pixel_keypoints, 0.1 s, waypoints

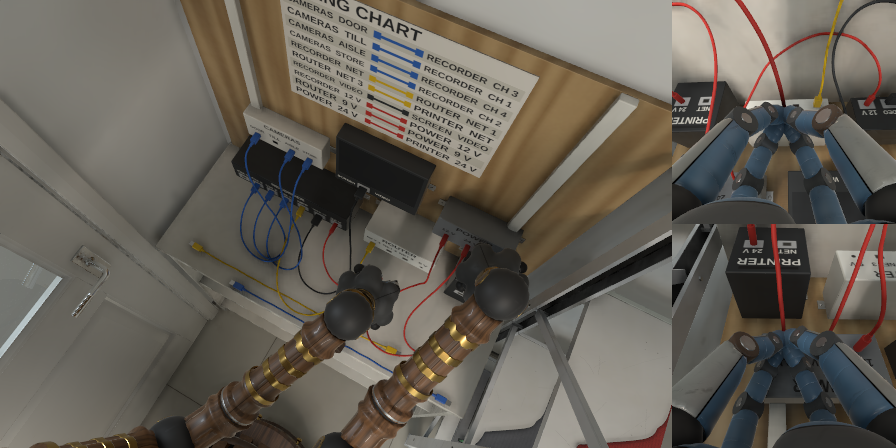R 319 95 1057, 21 -5 98, -33 -94 2, 0, tips 0 -7 179, 9 0 180, 0 9 179, -10 0 180. L 90 143 1111, 24 -4 97, -93 27 25, 0, tips 0 9 179, 9 0 180, 0 -9 179, -9 0 180. Base. Camera 1264, 0 -37 -93

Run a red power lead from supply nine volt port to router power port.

R653576502650568502647555502t500533475i455500460m500456462r546499461 L529608500t500469476i456500460m500544461r545500460 B500500500
